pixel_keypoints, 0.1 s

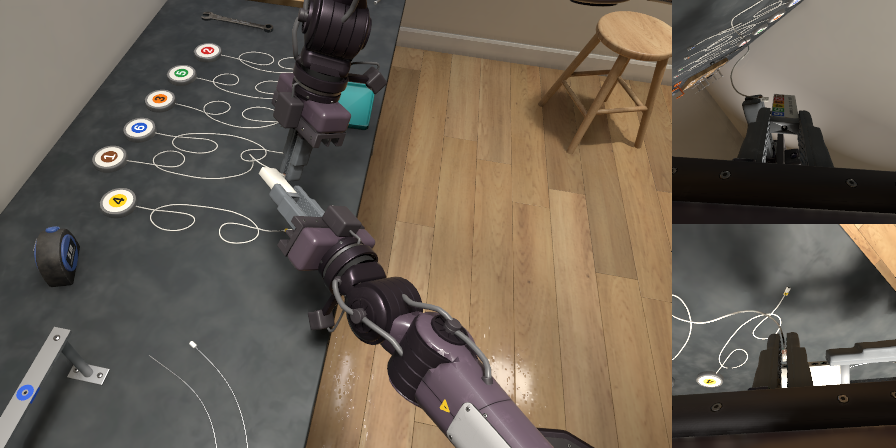R -63 -77 728, -31 76 58, 55 64 -55, 5. L -62 -37 680, -56 -63 54, -68 -3 -73, 25. Camera 649, 4 -61 -79

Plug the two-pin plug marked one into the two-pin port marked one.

R478302496450411495457423499 L503547500447456513457457487
